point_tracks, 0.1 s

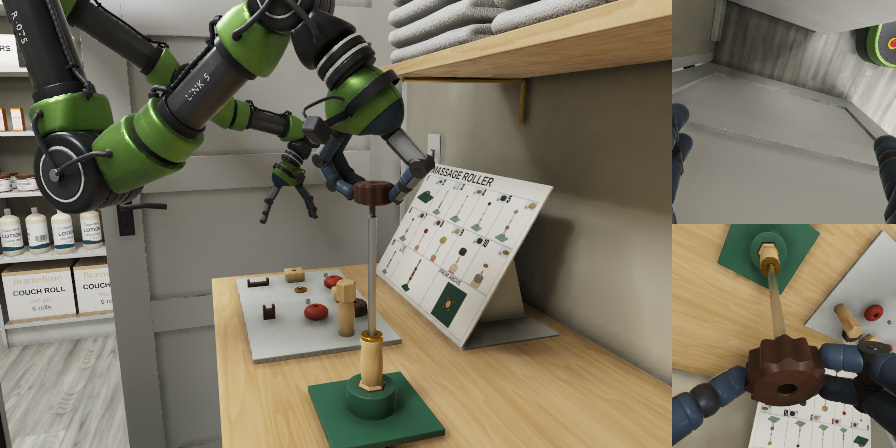R 47 -30 569, 16 84 51, -79 -20 58, 41, tips 0 -30 129, 12 29 130, -12 28 130. L -132 -23 1352, 1 98 22, -89 11 -45, 126, tips 0 75 145, 12 -74 147, -12 -74 147. Base. Camera 378, -1 -98 -22
0: (361.5, 98.5, 0.508)
1: (397.2, 202.0, 0.551)
2: (353.8, 193.2, 0.587)
3: (0.000, -0.030, 0.129)
4: (0.012, 0.029, 0.130)
5: (-0.012, 0.028, 0.130)
10: (286.8, 172.1, 1.326)
11: (263.4, 217.4, 1.319)
12: (311.7, 212.2, 1.385)
13: (0.000, 0.075, 0.145)
14: (0.012, -0.074, 0.147)
15: (-0.012, -0.074, 0.147)
base: (0.000, 0.000, 0.000)

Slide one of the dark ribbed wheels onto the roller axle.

0: (360.7, 119.3, 0.512)
1: (390.8, 219.2, 0.560)
2: (358.2, 211.7, 0.587)
3: (0.000, -0.024, 0.127)
4: (0.012, 0.025, 0.129)
5: (-0.012, 0.024, 0.129)
10: (286.7, 172.1, 1.326)
11: (263.3, 217.4, 1.319)
12: (311.6, 212.1, 1.385)
base: (0.000, 0.000, 0.001)
